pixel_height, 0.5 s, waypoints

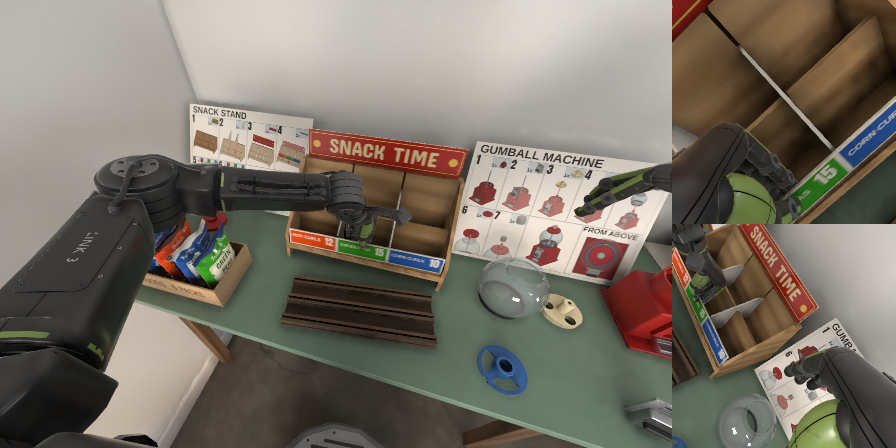R 373 246 219, -2 100 0, -31 0 95, 96, tips 15 -12 123, 21 106 124, 4 106 125, -13 107 122, -28 104 102. L 68 488 417, -2 99 -12, -42 -11 -90, 0, tips 16 -37 124, 21 -51 126, 4 -50 125, -12 -47 122, -27 -49 109. Base. Head 9 45. Camera 582, 0 71 70, 100 0 0

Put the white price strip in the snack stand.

R631237337 L363247080500500500500t501484494i499511496m500503499r501502498l500500500 B500500500
